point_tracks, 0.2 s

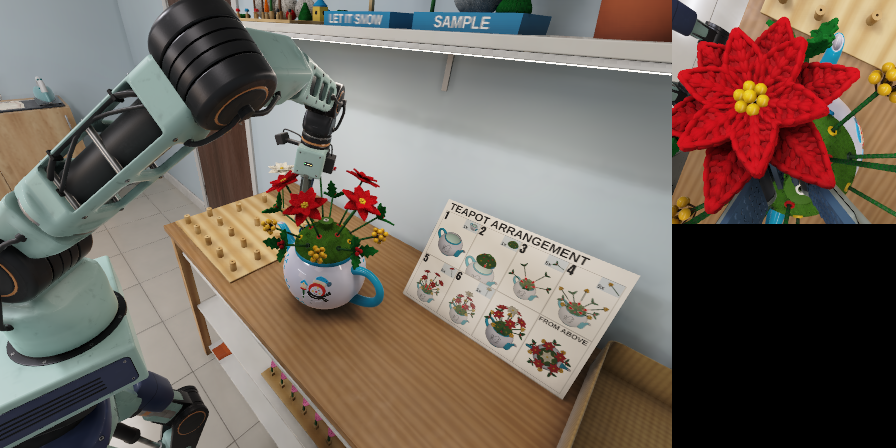R -86 -28 789, -23 80 55, 13 -53 84, 2. Base. Camera 666, 4 -84 -53
0: (309.1, 168.3, 0.723)
1: (299.2, 214.1, 0.780)
2: (301.2, 209.6, 0.798)
base: (0.000, 0.000, 0.000)

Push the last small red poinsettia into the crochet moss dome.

0: (309.4, 169.5, 0.723)
1: (299.7, 215.0, 0.780)
2: (301.5, 210.9, 0.797)
